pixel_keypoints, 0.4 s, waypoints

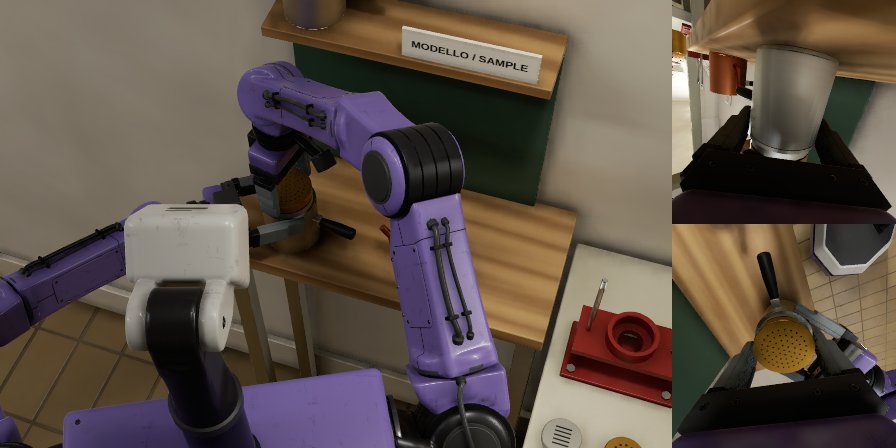R -76 -56 1468, 5 58 82, -51 72 -48, 78. L -76 -33 1498, 94 -22 27, -34 -76 56, 85. Base. Camera 1277, -5 -58 -81

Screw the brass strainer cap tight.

R442368502479437488420451516 L376492500441434498460501502 B500500500
